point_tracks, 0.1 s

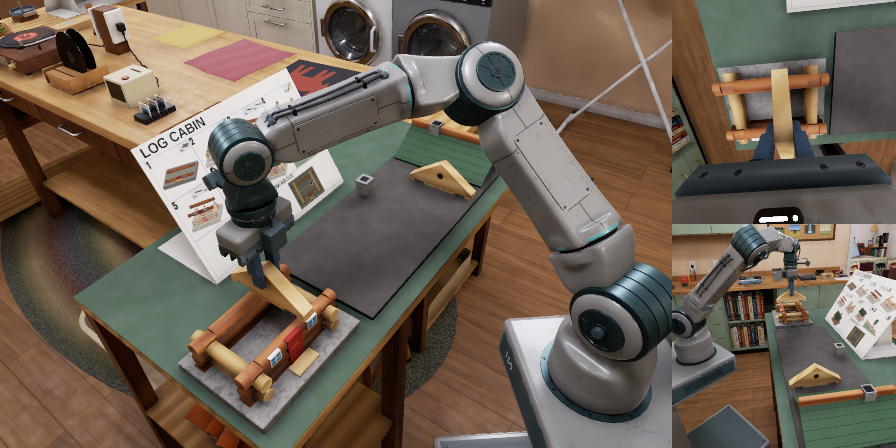R -109 79 786, 6 76 64, 61 -54 58, 23. Camera 721, -6 -77 -64
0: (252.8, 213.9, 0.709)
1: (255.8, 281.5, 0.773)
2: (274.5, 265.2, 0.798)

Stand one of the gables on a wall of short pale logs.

0: (221.8, 234.3, 0.675)
1: (232.8, 298.3, 0.747)
2: (242.4, 290.0, 0.758)
